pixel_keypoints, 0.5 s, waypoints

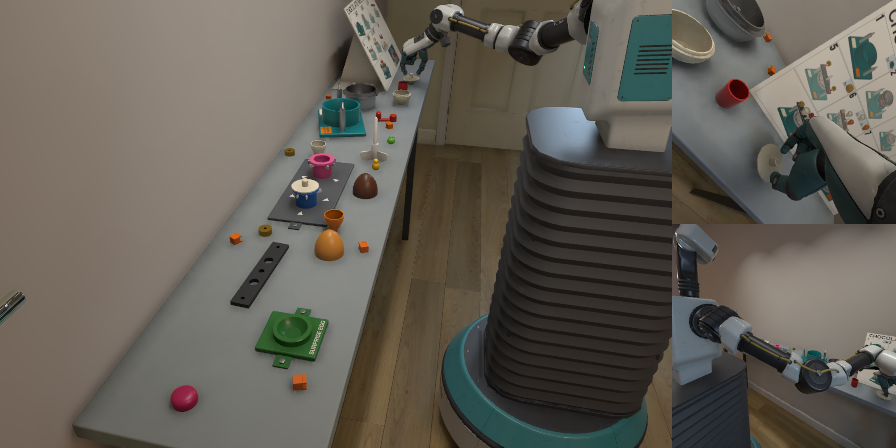R 266 -534 1837, 2 63 78, -100 -3 5, 17, tips 15 24 124, 15 69 125, 7 43 74, -10 40 66, -22 40 59. Base. Camera 1403, 0 -84 -55

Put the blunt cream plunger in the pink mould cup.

R578228502578274502570274502t500502500i500498500m500500500r500500500l500500500 B500500500
